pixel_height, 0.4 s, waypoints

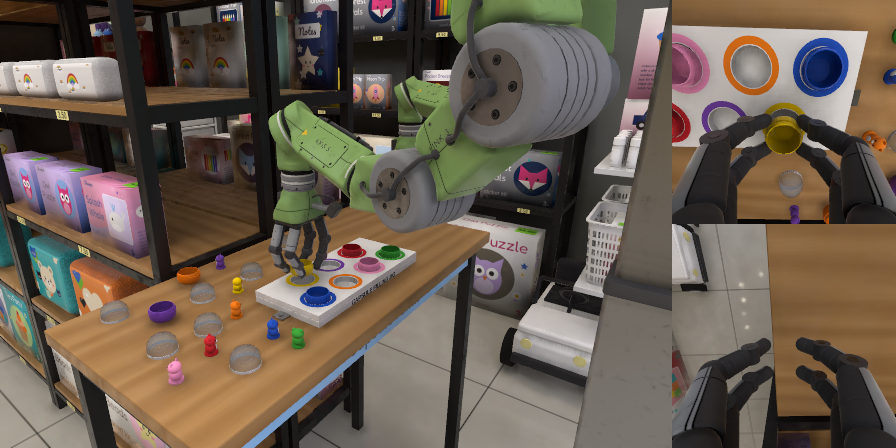R 193 323 1200, 0 100 0, -61 0 -79, 27, tips 18 -22 147, 18 21 147, -18 22 147, -18 -22 147. L -70 350 773, 0 100 0, -61 0 -79, 26, tips 18 21 146, 18 -21 146, -18 -22 146, -18 22 146. Base. Camera 403, -1 33 94, 100 2 0

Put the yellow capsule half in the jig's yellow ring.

R407189080500500500501t500500500i500500500m500499500r500500500 L301269042500500500485t500496499i500504499m500504499r500495499 B500500500
